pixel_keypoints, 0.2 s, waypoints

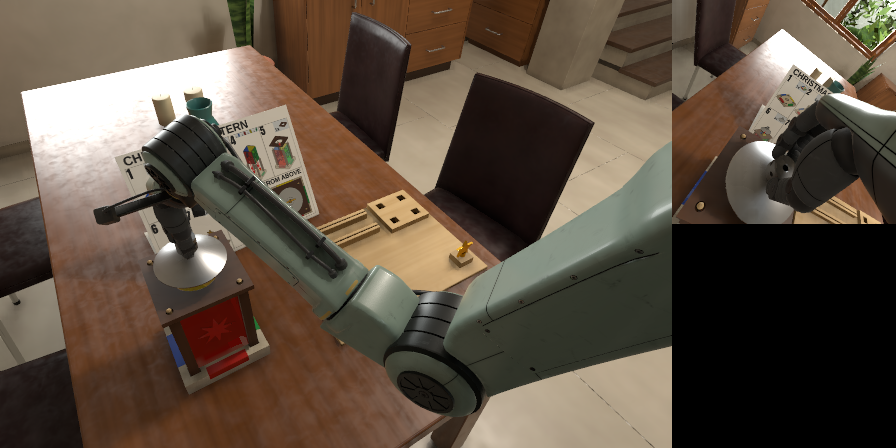R -247 24 699, -3 73 68, -48 -61 63, 25, tips 19 32 148, 31 74 150, 8 78 150, -14 51 67. Base. Camera 809, 1 -72 -69

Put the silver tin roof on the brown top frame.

R329433501350531508344513495t502518495i498490497m500491496r500500500 B500500500
